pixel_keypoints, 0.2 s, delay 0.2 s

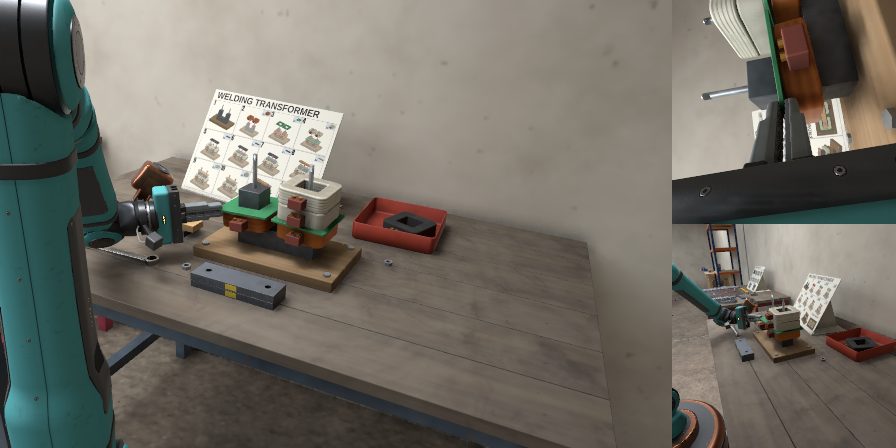R -251 -30 1083, 92 -12 37, -3 92 38, 5. Camera 520, 8 -92 -39

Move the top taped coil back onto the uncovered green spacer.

R318487499378463496378491502
